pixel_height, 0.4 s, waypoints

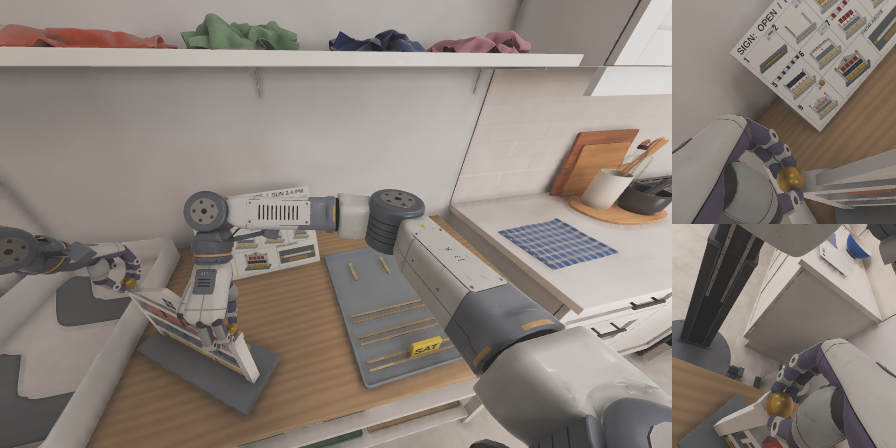R -200 407 232, 0 100 0, 0 0 -100, 17, tips 13 30 124, 23 62 124, 6 62 124, -9 40 59, -21 40 53. L -484 406 346, 0 100 0, 1 0 -100, 17, tips 17 -31 124, 23 -65 125, 6 -62 124, -9 -41 58, -21 -41 52. Base. Head -22 35. Camera 645, 0 57 82, 100 0 0

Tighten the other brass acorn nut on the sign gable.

R229329238500537500485t507522492i498491497m499492496r499502497l500501498 L125280240500537500483t501469487i498518494m500510496r499498498l500500499 B500500500
